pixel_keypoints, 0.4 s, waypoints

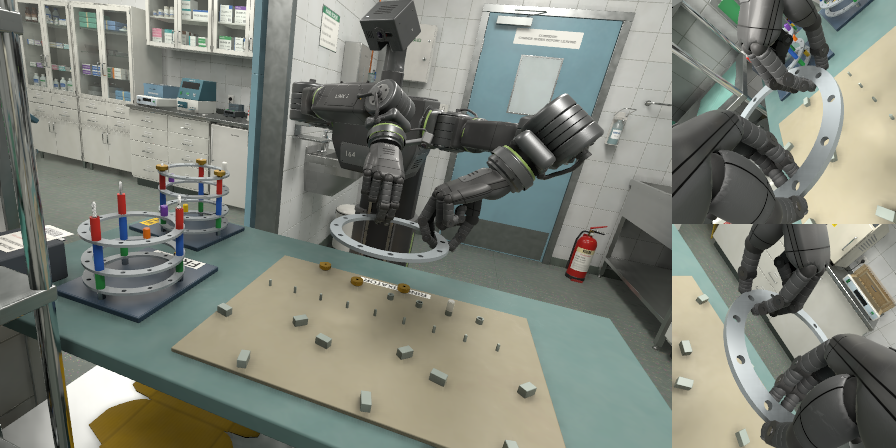R 76 -14 621, -19 94 27, 1 28 -96, 13, tips 11 27 104, 19 51 105, 5 53 105, -9 36 47, -18 35 42. L 154 25 539, -20 94 27, 97 23 -9, 13, tips 12 -27 104, 20 -52 105, 5 -53 105, -8 -35 47, -18 -35 43. Base. Camera 400, 13 -94 -33

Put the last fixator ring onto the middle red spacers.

R563378499546485490547489509t505515495i500493498m500492497r500499501l500500500 L632402499614528501600523498t501485495i499508497m499506498r500501501l500500500 B502493497
